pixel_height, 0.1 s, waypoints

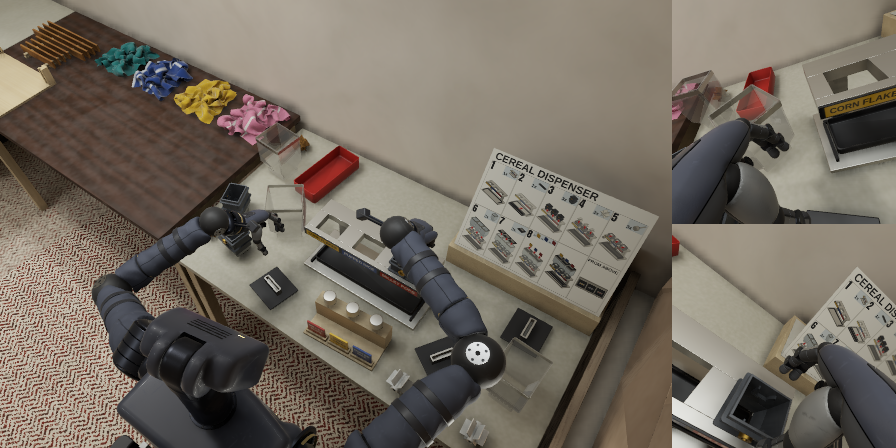R 134 1081 771, -1 100 1, 59 0 80, 76, tips 15 1 124, 24 92 125, 6 92 125, -10 41 65, -21 39 59. L -241 1187 896, 30 95 -9, -41 4 -91, 71, tips 15 -4 125, 23 -90 126, 6 -90 126, -10 -40 66, -22 -39 60. Base. Camera 1337, -4 78 62, 100 5 0

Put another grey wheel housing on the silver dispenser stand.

R411247273500499499501t500500500i500501500m500500500r500500501l500500500 L265231167501498503522t500513500i500489500m500487500r500500500l500500500 B500500501
